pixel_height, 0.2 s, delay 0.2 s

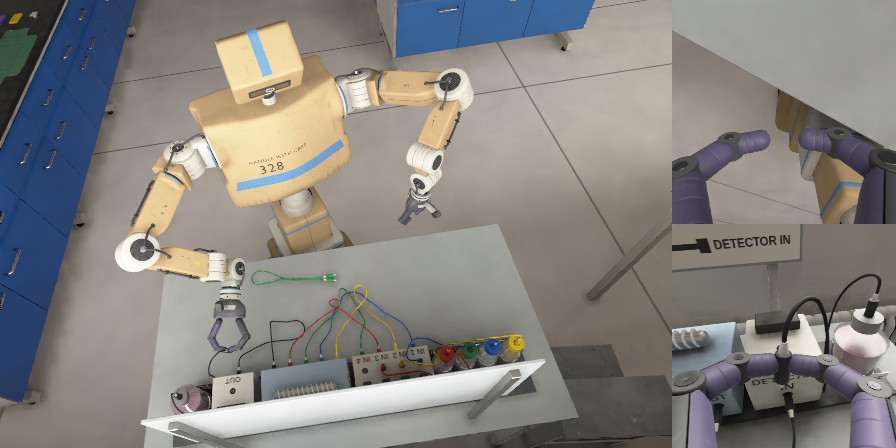R -405 1130 345, -1 31 -95, -100 8 4, 6, tips 0 -12 128, 0 10 130. L 150 1140 779, -9 99 10, -77 0 -64, 21, tips 0 19 130, 0 -19 131. Base. Camera 1312, -7 83 56, 100 9 0

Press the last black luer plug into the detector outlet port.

R224383170481516511494t500517488i500472478 L412216171500500500501t500500500i500500500 B500500500
